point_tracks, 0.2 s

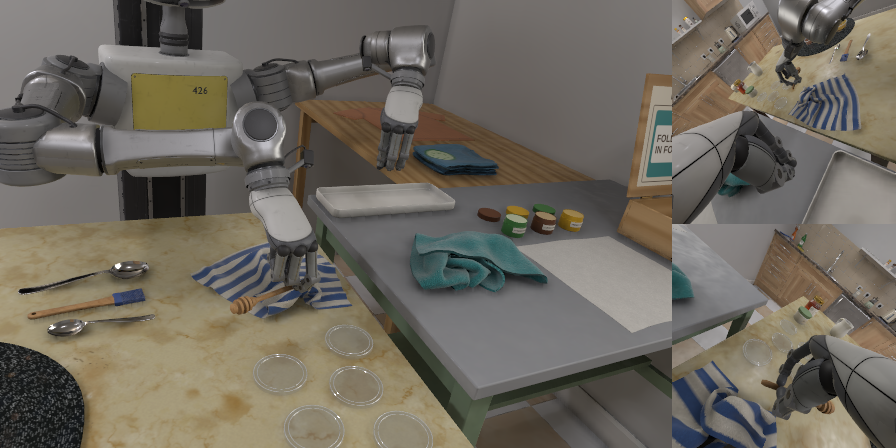R -70 93 755, -13 89 44, 52 43 -73, 0, tips 18 43 123, 25 59 124, 7 49 68, -11 46 60. L 99 -123 1000, -12 85 52, 11 -51 85, 0, tips 17 -43 133, 26 -53 135, 6 -55 135, -11 -55 131. Base. Camera 1245, 13 -89 -44
0: (295.8, 213.2, 0.703)
1: (285.3, 281.6, 0.763)
2: (291.4, 288.6, 0.748)
3: (0.018, 0.043, 0.123)
4: (0.025, 0.059, 0.124)
5: (0.007, 0.049, 0.068)
6: (-0.011, 0.046, 0.060)
10: (395.4, 102.9, 0.938)
11: (384.7, 159.4, 1.009)
12: (384.4, 163.5, 0.992)
13: (0.017, -0.043, 0.133)
14: (0.026, -0.053, 0.135)
15: (0.006, -0.055, 0.135)
16: (-0.011, -0.055, 0.131)
base: (0.000, 0.000, 0.000)

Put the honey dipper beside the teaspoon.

0: (256.2, 217.0, 0.680)
1: (249.4, 287.0, 0.740)
2: (253.9, 294.5, 0.725)
3: (0.020, 0.058, 0.116)
4: (0.022, 0.047, 0.117)
6: (-0.011, 0.045, 0.061)
10: (395.1, 102.8, 0.938)
11: (384.4, 159.3, 1.009)
12: (384.1, 163.4, 0.992)
13: (0.018, -0.046, 0.132)
14: (0.026, -0.056, 0.135)
